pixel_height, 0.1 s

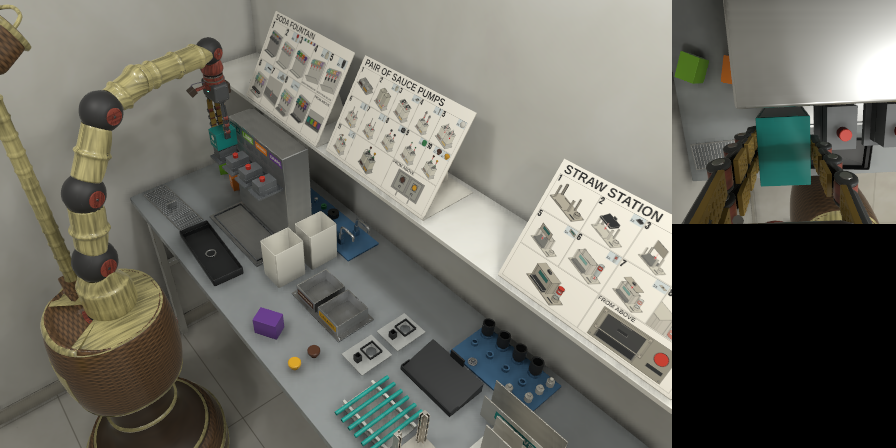R -402 1027 1685, 0 100 -1, 61 -1 -80, 53. Base. Camera 1398, -1 65 76, 100 2 0

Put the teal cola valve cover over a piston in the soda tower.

R222134350500500500495 B500500500
